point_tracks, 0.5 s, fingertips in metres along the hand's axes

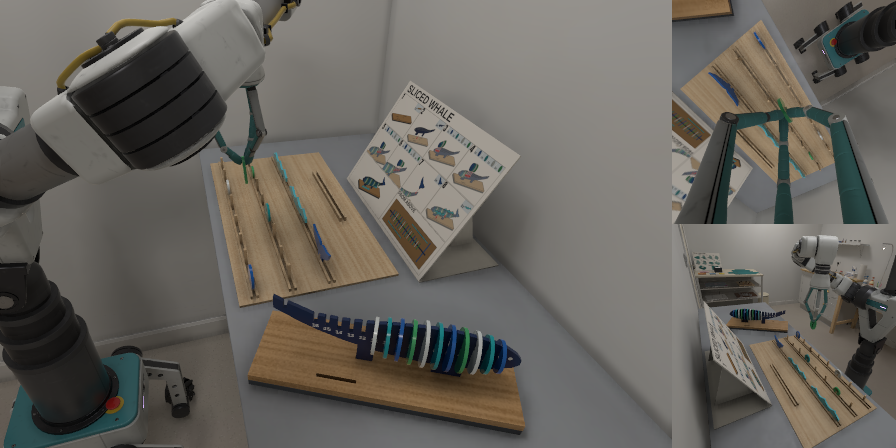R -172 -125 795, -6 80 59, -71 -45 54, 1, tips 0 -6 198, 9 5 199, -4 2 199. Base. Camera 1429, 5 -81 -59
0: (239.7, 94.6, 0.724)
1: (247.5, 159.0, 0.789)
2: (241.0, 154.9, 0.801)
3 thumb: (0.000, -0.006, 0.198)
4 index: (0.009, 0.005, 0.199)
5 middle: (-0.004, 0.002, 0.199)
base: (0.000, 0.000, 0.000)

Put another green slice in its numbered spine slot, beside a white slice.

0: (283.9, 121.3, 0.630)
1: (286.3, 192.9, 0.693)
2: (278.8, 185.7, 0.709)
3 thumb: (0.000, 0.005, 0.194)
4 index: (-0.008, -0.005, 0.192)
5 middle: (0.011, -0.006, 0.191)
